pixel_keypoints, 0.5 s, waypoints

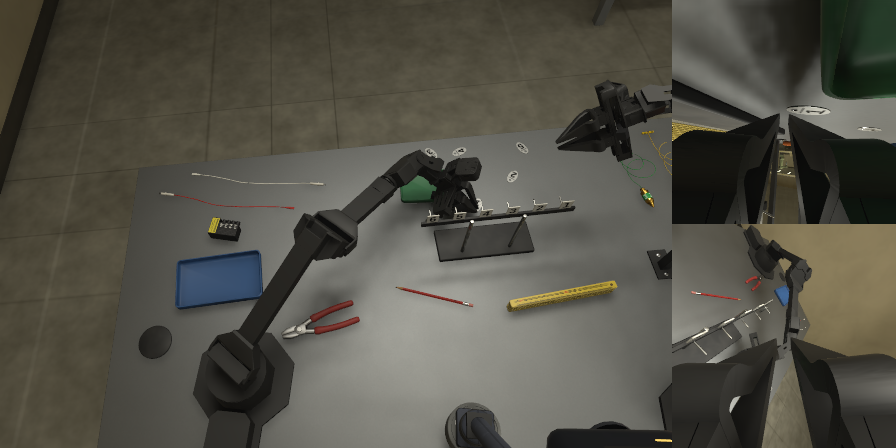R 423 -152 947, -88 34 34, -48 -73 -49, 12. L 334 -39 1225, 77 51 38, 33 -83 45, 8. Camera 1094, -7 -48 -87

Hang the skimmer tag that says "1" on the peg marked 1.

R793337500726389501722364499 L602434502637470500635480503
